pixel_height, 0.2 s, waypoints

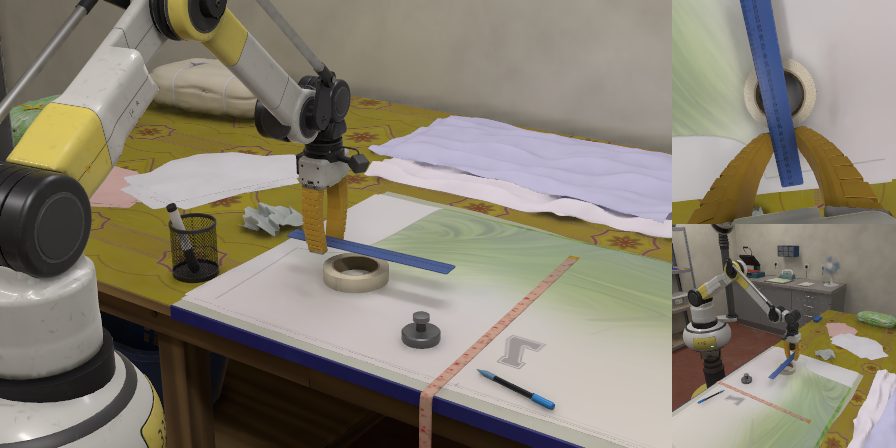R -30 762 1772, 0 100 0, -53 0 -85, 31. Camera 813, -1 38 93, 100 2 0

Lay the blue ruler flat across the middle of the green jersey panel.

R348247056499474501490
